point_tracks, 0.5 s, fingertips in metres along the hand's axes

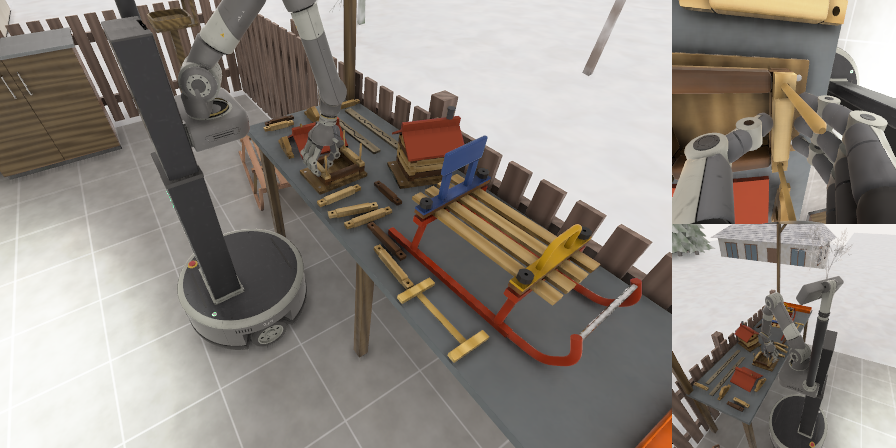R -60 -218 1372, -17 78 60, -83 21 -51, 25, tips 0 -26 176, 30 23 178, 0 23 178, -30 22 178. Base. Camera 867, -2 -72 -69
0: (324.0, 136.1, 1.300)
1: (324.1, 164.6, 1.384)
2: (313.9, 166.1, 1.360)
3 thumb: (0.000, -0.026, 0.176)
4 index: (0.030, 0.023, 0.178)
5 middle: (0.000, 0.023, 0.178)
6 ring: (-0.030, 0.022, 0.178)
base: (0.000, 0.000, 0.000)

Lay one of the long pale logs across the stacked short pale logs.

0: (323.9, 134.8, 1.296)
1: (325.7, 163.2, 1.384)
2: (312.1, 165.3, 1.353)
3 thumb: (0.000, -0.034, 0.176)
4 index: (0.030, 0.031, 0.178)
5 middle: (0.000, 0.031, 0.178)
6 ring: (-0.030, 0.031, 0.178)
